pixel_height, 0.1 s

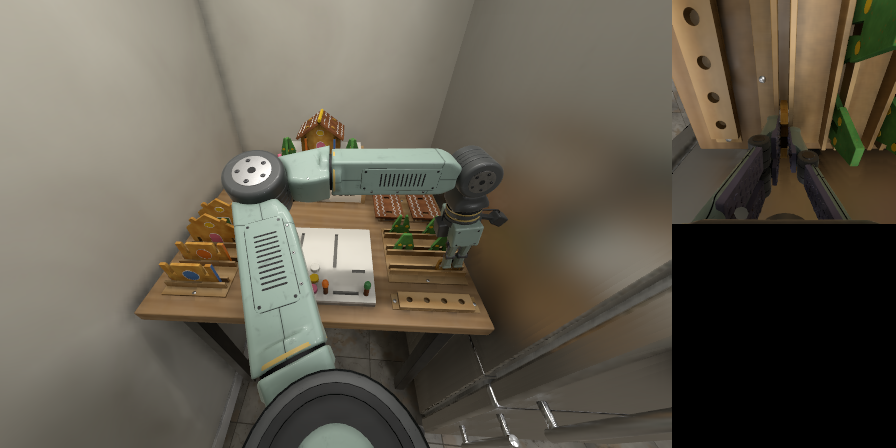R 282 439 344, 19 98 0, 5 -1 100, 8. Base. Head 0 43. Camera 503, 0 68 73, 100 0 0

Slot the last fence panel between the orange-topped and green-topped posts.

R443253091500500500501 B500500500
